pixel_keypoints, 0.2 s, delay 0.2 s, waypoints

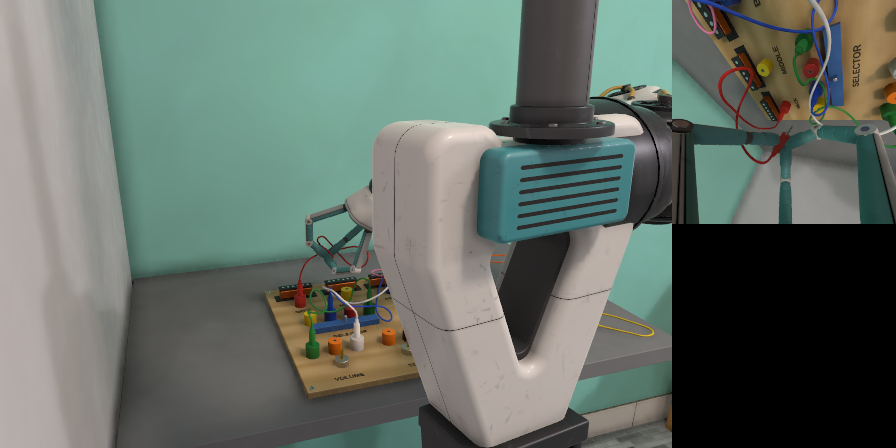R -32 78 1040, -55 64 54, -49 27 -83, 5, tips 0 -12 165, 4 5 165, -5 5 165. Base. Camera 516, -1 -95 -31

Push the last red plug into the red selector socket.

R531559521495605517490611521t500513494i487489490m512490491 B500500500
